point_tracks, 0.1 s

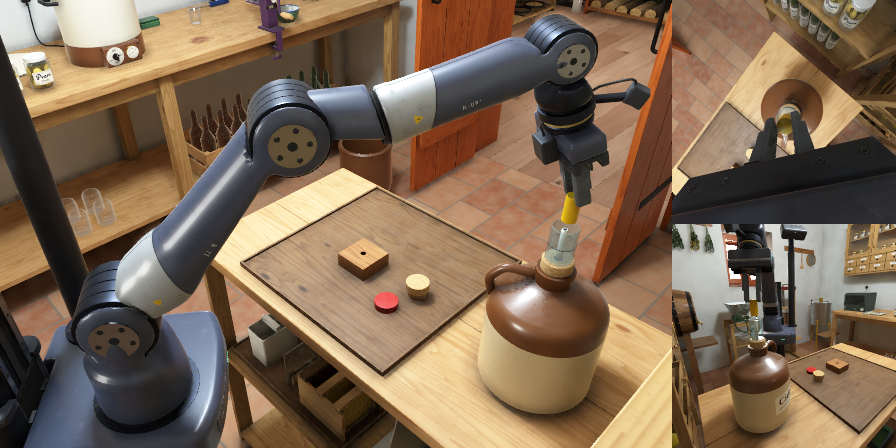R 344 -46 835, 35 73 59, 15 58 -80, 21. Base. Camera 855, -4 -81 -58
0: (567.0, 120.7, 0.764)
1: (569.4, 182.9, 0.851)
2: (583.3, 198.4, 0.818)
base: (0.000, 0.000, 0.000)

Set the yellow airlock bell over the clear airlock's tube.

0: (564.6, 130.4, 0.773)
1: (567.7, 191.6, 0.859)
2: (580.3, 205.8, 0.829)
